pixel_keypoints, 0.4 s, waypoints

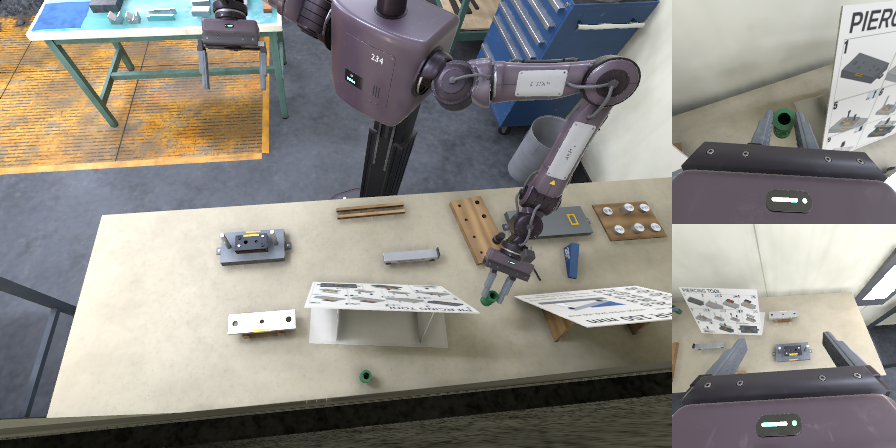R -221 -306 738, 0 98 22, -99 2 -11, 110. L 427 196 922, -32 93 20, -92 -36 18, 30. Base. Camera 1922, 2 -48 -88

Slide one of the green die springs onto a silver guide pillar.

R395199500429291500368289500 L641530455604572469610581471 B500500500
